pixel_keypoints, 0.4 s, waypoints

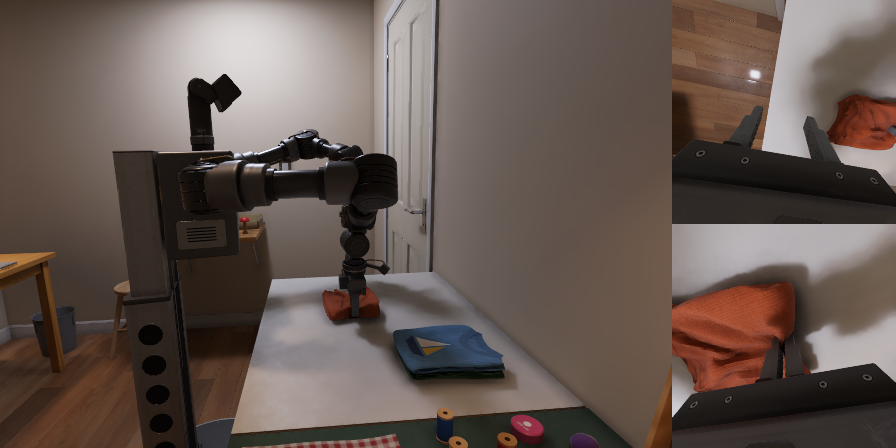R 55 254 1084, 2 97 25, 10 24 -96, 5. L 76 36 1407, 2 98 18, 6 18 -98, 58. Base. Camera 468, -2 -98 -18

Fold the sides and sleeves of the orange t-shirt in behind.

R518556490517611491517615499 B500500500
